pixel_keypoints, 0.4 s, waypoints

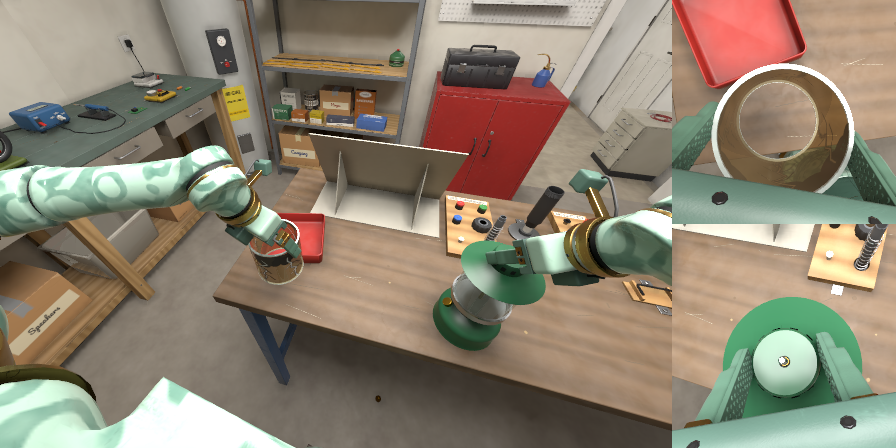R 297 52 441, -11 18 98, 98 -14 14, 55. L -128 32 539, 21 45 87, 82 41 -41, 103. Base. Head 21 45. Camera 1452, 0 -71 -70

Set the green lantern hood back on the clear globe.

R746537503656549504689541500 L408479499458539503419504495 B500500500
